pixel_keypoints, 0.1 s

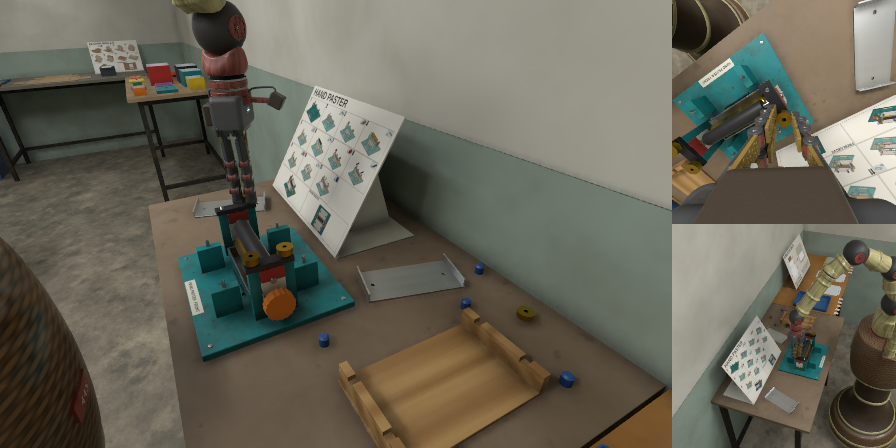R -173 -66 729, 4 87 48, 3 -49 87, 23. Base. Camera 433, -3 -87 -49

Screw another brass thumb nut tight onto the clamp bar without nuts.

R401355501405452510416443493 B500500500
